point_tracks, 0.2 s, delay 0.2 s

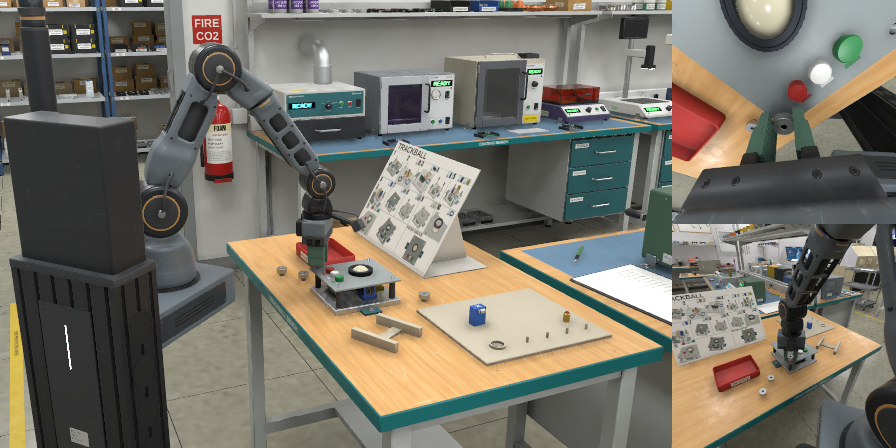R -42 81 1671, 0 95 30, -19 30 -94, 23. Base. Camera 666, 0 -95 -30
0: (316.4, 208.6, 1.634)
1: (318.9, 254.6, 1.691)
2: (315.0, 260.9, 1.650)
base: (0.000, 0.000, 0.000)

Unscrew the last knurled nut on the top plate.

0: (316.2, 208.7, 1.634)
1: (317.2, 253.5, 1.698)
2: (316.7, 262.2, 1.643)
